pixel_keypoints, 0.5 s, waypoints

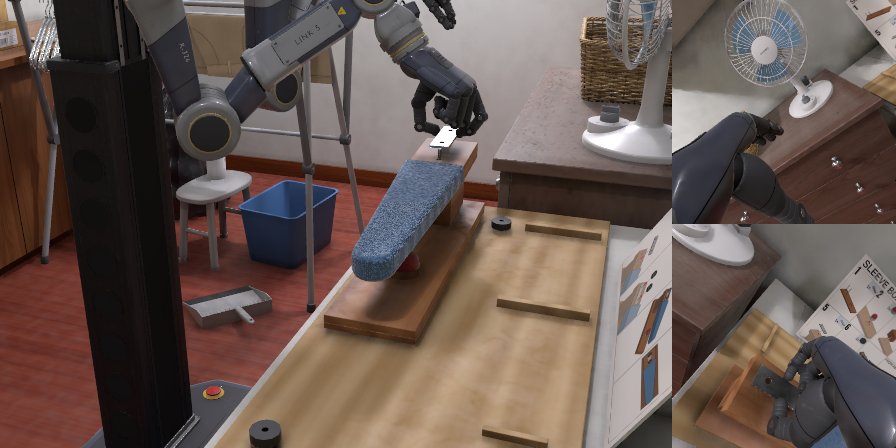R 165 -126 1148, 1 92 39, 93 13 -33, 13, tips 17 27 107, 18 65 108, 6 45 65, -10 42 57, -22 41 52. L 155 -359 1451, 33 91 26, -88 19 44, 96, tips 15 12 123, 21 -106 124, 4 -106 125, -13 -107 122, -28 -104 102. Base. Camera 477, -1 -92 -39

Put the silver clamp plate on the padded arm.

R613256500602375498615377502t500504498i501495498m500500500r500500500l501499501 L561129500553227500610199500 B500500500
